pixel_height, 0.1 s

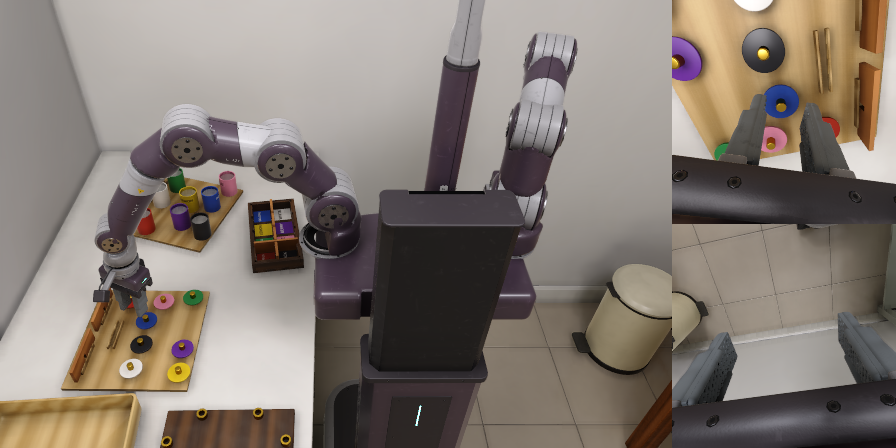R 456 959 1122, 0 100 0, -100 0 -1, 94. L -441 970 803, -6 100 0, -92 -6 38, 33. Base. Camera 1072, 1 67 74, 100 -1 0

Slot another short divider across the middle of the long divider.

R502211113 L109320099500483503504
